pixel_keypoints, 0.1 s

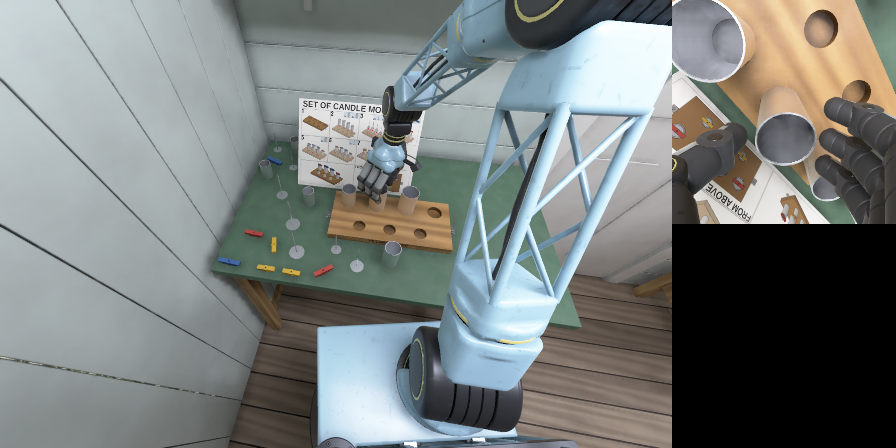R 145 -121 883, -6 62 78, -73 51 -45, 65, tips 0 -46 176, 30 43 178, 0 43 178, -30 43 178. Base. Camera 746, 0 -58 -82

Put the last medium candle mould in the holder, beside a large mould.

R554390457554430458538446464t500501500i500500500m500500500r500500500 B500500500
